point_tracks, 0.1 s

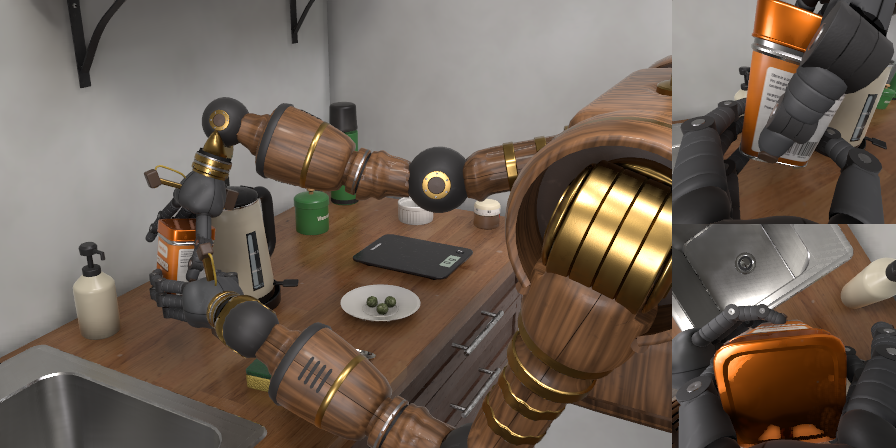R -249 58 1188, -33 94 11, -50 -28 82, 96, tips 0 -60 144, 23 96 134, 0 53 146, -23 98 133. L -240 93 1192, -54 -21 82, 84 -22 50, 69, tips 0 40 144, 23 -42 147, 0 -46 147, -23 -22 145. Camera 644, -3 -94 -35
0: (202.8, 188.9, 1.174)
1: (191.6, 271.3, 1.141)
2: (168.1, 248.4, 1.236)
3: (0.000, -0.060, 0.144)
4: (0.023, 0.096, 0.134)
5: (0.000, 0.053, 0.146)
6: (-0.023, 0.098, 0.133)
10: (216.2, 303.2, 1.094)
11: (211.4, 274.1, 1.214)
12: (159.4, 288.2, 1.170)
13: (0.000, 0.040, 0.144)
14: (0.023, -0.042, 0.147)
15: (0.000, -0.046, 0.147)
16: (-0.023, -0.022, 0.145)

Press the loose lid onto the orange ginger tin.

0: (203.0, 190.8, 1.173)
1: (190.1, 271.7, 1.145)
2: (169.8, 251.8, 1.228)
3: (0.000, -0.057, 0.145)
4: (0.023, 0.099, 0.132)
5: (0.000, 0.051, 0.147)
6: (-0.023, 0.100, 0.131)
10: (216.4, 301.4, 1.094)
11: (207.1, 272.0, 1.209)
12: (163.7, 283.3, 1.172)
13: (0.000, 0.017, 0.140)
14: (0.023, -0.018, 0.144)
15: (0.000, -0.022, 0.144)
16: (-0.023, -0.016, 0.144)
